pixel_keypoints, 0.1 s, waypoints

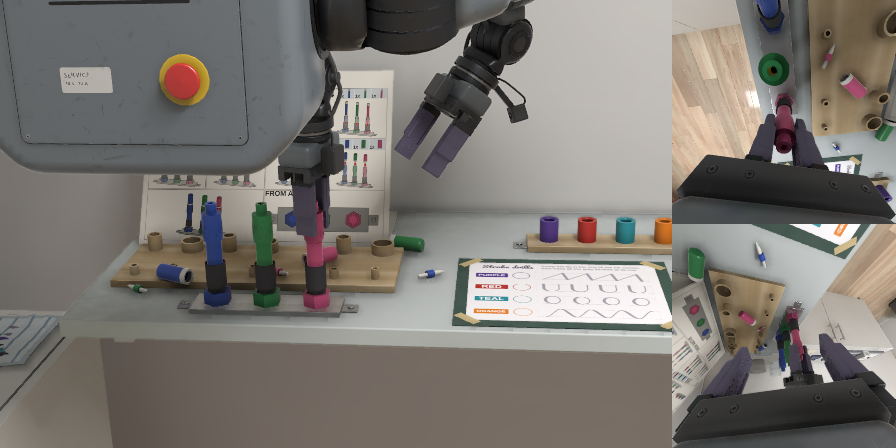R 121 -97 1543, -55 83 8, 32 30 -90, 94. L -32 -2 1494, 4 94 33, 44 -31 84, 27. Base. Camera 621, -4 -94 -33

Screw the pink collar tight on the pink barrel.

R628294500 L472374500491496488462500511 B500500500
